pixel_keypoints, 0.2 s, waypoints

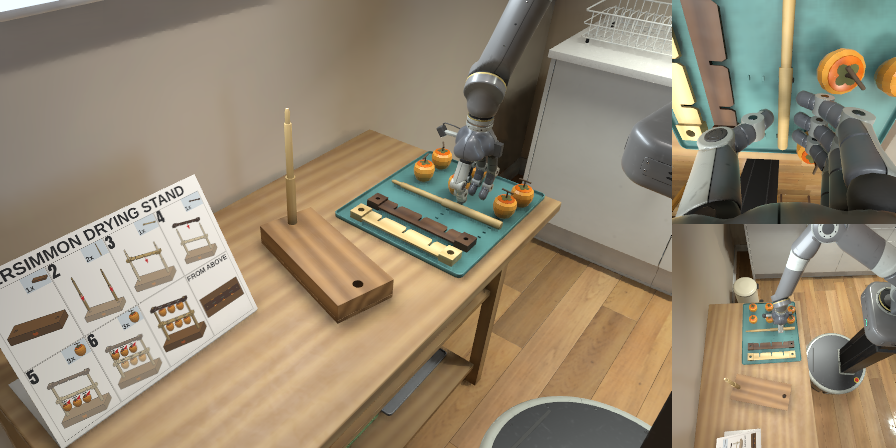R 326 -81 1397, -1 81 58, 65 -44 62, 27, tips 0 -26 176, 30 24 178, 0 24 178, -30 24 178. Camera 1622, 1 -81 -58

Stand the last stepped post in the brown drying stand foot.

R635396509624465508633454508t500500500i500500500m500500500r500500500
